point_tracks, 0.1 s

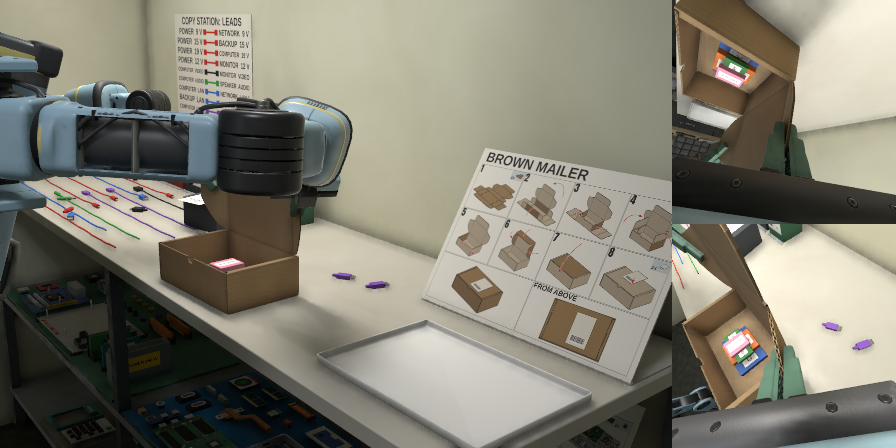R -68 -27 1329, -16 49 86, 98 -4 21, 2. L -247 -81 1531, 65 76 -8, 39 -24 89, 2. Base. Camera 495, 1 -96 -26
0: (304.6, 169.9, 1.226)
1: (289.7, 208.0, 1.326)
2: (302.2, 207.5, 1.331)
10: (174.7, 138.1, 1.540)
11: (215.2, 181.7, 1.540)
12: (209.3, 183.9, 1.521)
base: (0.000, 0.000, 0.000)

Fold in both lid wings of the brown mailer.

0: (291.2, 170.3, 1.224)
1: (287.4, 208.8, 1.328)
2: (299.1, 209.0, 1.328)
10: (169.3, 139.7, 1.520)
11: (212.9, 182.2, 1.536)
12: (209.3, 184.3, 1.517)
